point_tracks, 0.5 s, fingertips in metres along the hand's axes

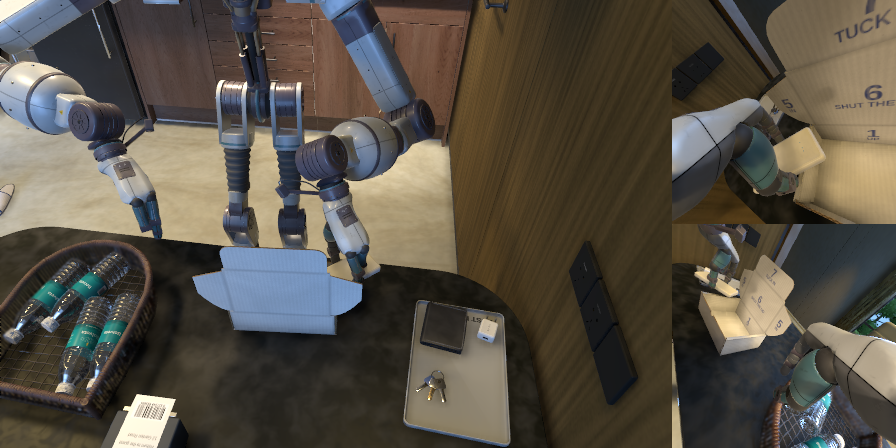R -409 7 1044, 9 81 58, 52 46 -72, 11, tips 21 36 153, 23 80 155, 8 54 93. L 22 100 1028, 1 72 69, -57 -56 60, 39, tips 21 -17 153, 22 -98 155, 8 -56 79. Base. Camera 910, 0 -72 -70
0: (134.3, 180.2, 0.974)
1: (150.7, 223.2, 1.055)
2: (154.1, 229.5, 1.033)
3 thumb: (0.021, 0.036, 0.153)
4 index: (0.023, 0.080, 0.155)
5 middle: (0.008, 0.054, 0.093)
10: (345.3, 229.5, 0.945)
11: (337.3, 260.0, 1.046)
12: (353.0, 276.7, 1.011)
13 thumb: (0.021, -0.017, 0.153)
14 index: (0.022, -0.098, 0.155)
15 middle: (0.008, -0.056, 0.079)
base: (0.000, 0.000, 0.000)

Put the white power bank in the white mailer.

0: (134.3, 180.2, 0.974)
1: (150.7, 223.1, 1.055)
2: (154.0, 229.5, 1.033)
4 index: (0.023, 0.081, 0.155)
10: (285.8, 236.8, 0.940)
11: (287.3, 267.6, 1.039)
12: (292.8, 282.1, 1.009)
13 thumb: (0.023, -0.050, 0.147)
14 index: (0.026, -0.067, 0.149)
15 middle: (0.009, -0.055, 0.080)
